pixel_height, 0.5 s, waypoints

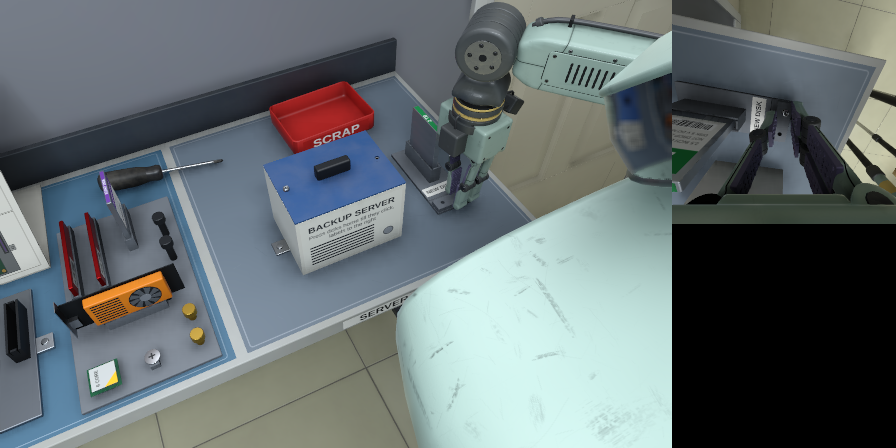R 165 578 549, 0 100 0, 57 1 -82, 18. Camera 611, -3 77 64, 100 4 0

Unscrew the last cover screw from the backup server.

R462170069500509500499
